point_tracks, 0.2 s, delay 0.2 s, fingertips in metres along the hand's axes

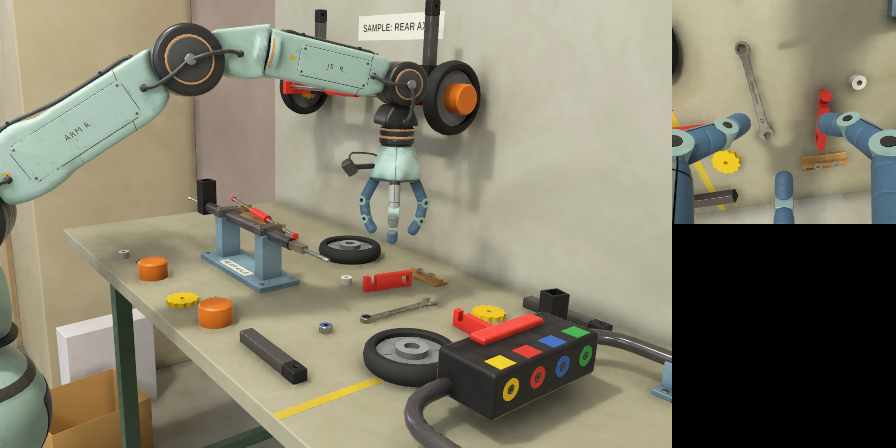R 100 9 1093, -2 97 25, 9 -25 97, 66, tips 0 -41 146, 35 21 147, -35 20 147. Base. Camera 422, 2 -97 -25
0: (394.7, 160.7, 1.063)
1: (391.4, 234.6, 1.051)
2: (391.4, 222.3, 1.134)
3 thumb: (0.000, -0.041, 0.146)
4 index: (0.035, 0.021, 0.147)
5 middle: (-0.035, 0.020, 0.147)
base: (0.000, 0.000, 0.000)

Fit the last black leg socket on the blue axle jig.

0: (430.3, 177.8, 1.026)
1: (426.8, 254.6, 1.014)
2: (425.7, 240.3, 1.097)
4 index: (0.036, 0.021, 0.147)
5 middle: (-0.036, 0.020, 0.147)
